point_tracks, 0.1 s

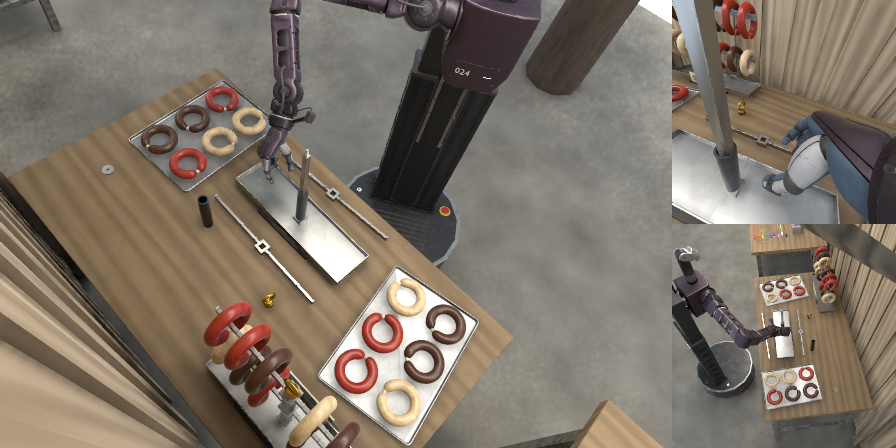R -141 -128 1214, 21 77 60, -73 53 -42, 31, tips 13 10 104, 13 69 105, 6 37 62, -8 34 55, -18 33 50. Base. Camera 1158, 12 -50 -86
0: (265.5, 130.9, 1.142)
1: (287.4, 167.8, 1.225)
2: (271.8, 177.6, 1.203)
3: (0.013, 0.010, 0.104)
4: (0.013, 0.069, 0.105)
5: (0.006, 0.037, 0.062)
6: (-0.008, 0.034, 0.055)
7: (-0.018, 0.033, 0.050)
base: (0.000, 0.000, 0.000)

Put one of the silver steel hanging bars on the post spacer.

0: (252.7, 139.7, 1.132)
1: (274.1, 176.1, 1.218)
2: (257.4, 185.4, 1.198)
3: (0.013, 0.009, 0.104)
6: (-0.008, 0.034, 0.056)
